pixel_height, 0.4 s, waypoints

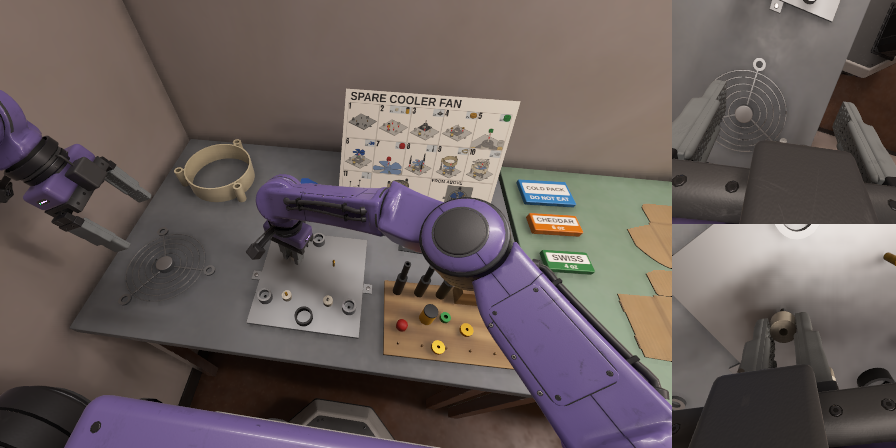R -102 635 369, -1 100 0, 89 1 -46, 21. L -348 407 308, 38 93 1, 3 -1 -100, 94. Base. Head 8 54. Camera 680, 0 81 59, 100 0 0

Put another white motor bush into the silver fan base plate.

R293256035500500500492
